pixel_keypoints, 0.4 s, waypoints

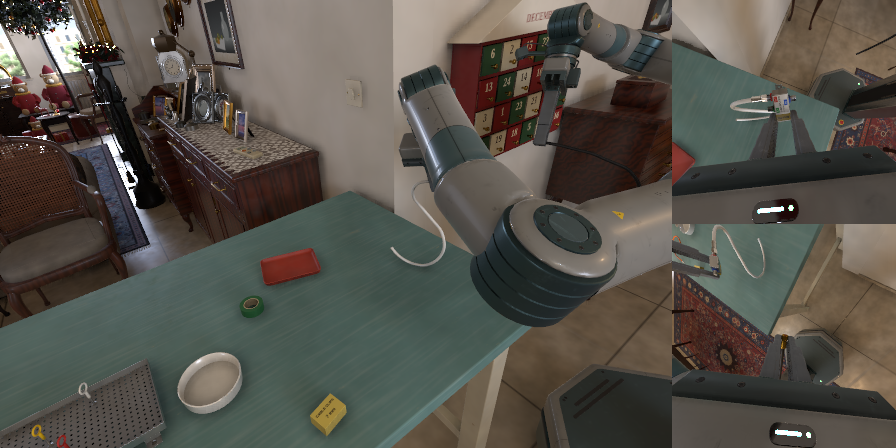R 483 -198 834, -16 97 16, 57 -4 82, 11. L 240 -56 753, 38 60 70, 87 4 -50, 24. Camera 580, -9 -85 -51

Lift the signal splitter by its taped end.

R713302454699383460700385450 L632378564645420581636418566
